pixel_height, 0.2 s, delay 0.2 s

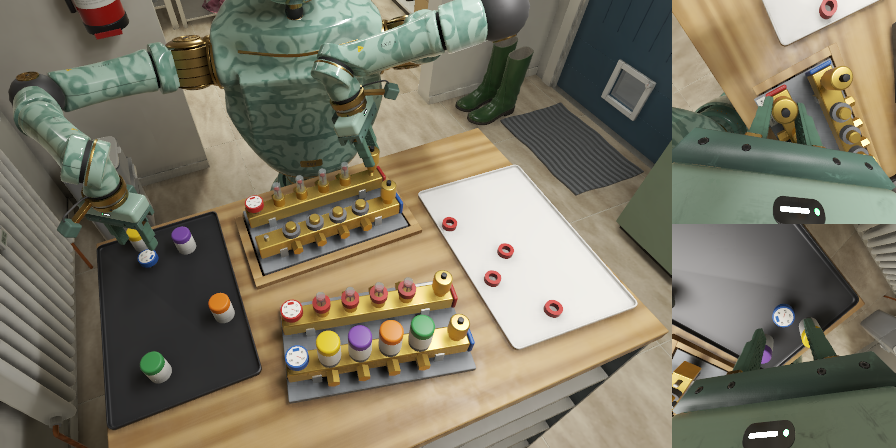R -417 684 529, 0 100 0, -97 0 26, 54. L 47 654 718, 33 94 -11, -32 0 -95, 30. Base. Camera 767, -3 78 63, 100 4 0

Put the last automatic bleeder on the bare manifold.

R136239083 L370156108500500500490 B500500500
